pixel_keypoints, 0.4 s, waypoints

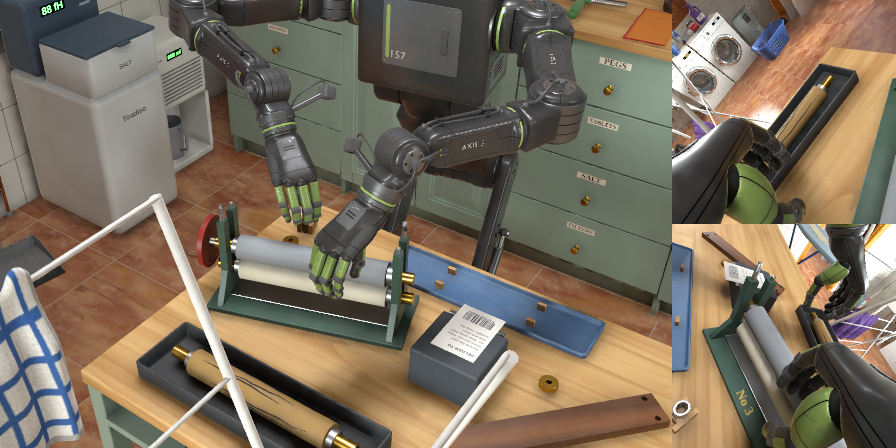R -52 -28 1487, 10 80 59, 32 53 -78, 38, tips 15 21 124, 21 74 125, 4 74 125, -12 74 121, -27 76 109. L 6 83 1311, 2 81 58, 83 -34 45, 39, tips 15 -20 125, 21 -73 126, 4 -74 125, -12 -74 122, -27 -77 109. Base. Camera 1011, 0 -81 -59

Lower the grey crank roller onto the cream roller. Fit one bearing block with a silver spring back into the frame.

R469376552459451543481471549t500499500i500501500m500500500r500500500l500500500 L510412583526496575491507583t500500500i500500500m500500500r500500500l500500500 B500500500
